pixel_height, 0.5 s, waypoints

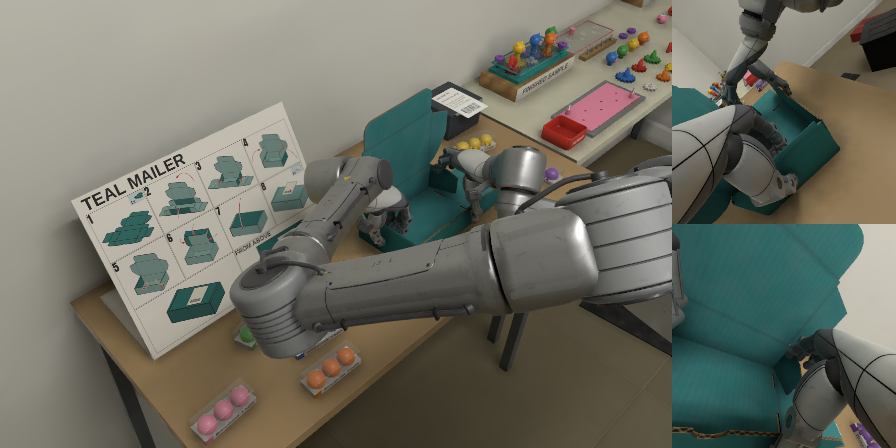R 250 864 1026, -9 97 23, -37 -25 89, 104, tips 8 -17 128, 25 120 130, 7 126 128, -11 120 128. L 101 873 908, 6 99 9, -81 10 -58, 22, tips 16 -35 133, 24 -75 136, 6 -73 135, -11 -69 131. Base. Camera 916, 0 68 73, 100 0 0

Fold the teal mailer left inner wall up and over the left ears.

R460181088498500499500t500501501i500497502m500492503r500500501 L386239033500500500481t500490498i500511498m500505499r500502500 B500500500
